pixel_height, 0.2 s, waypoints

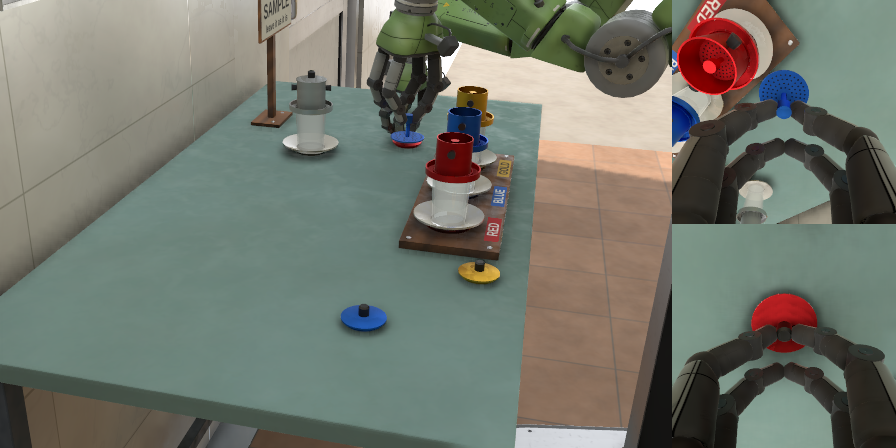R 143 530 1624, -9 99 7, -59 0 -81, 10, tips 18 -12 146, 18 13 145, -18 6 144, -18 -7 144. L 104 356 1189, -7 99 10, -84 -1 -54, 7, tips 18 11 147, 18 -12 147, -18 -5 144, -18 7 144. Base. Camera 557, 1 42 91, 100 -2 0

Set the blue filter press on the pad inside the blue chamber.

R399130026500500500490t500506498i500491497m500497499r500503499 L447076220501500500493t500492496i500512495m500504498r500497498 B500500501
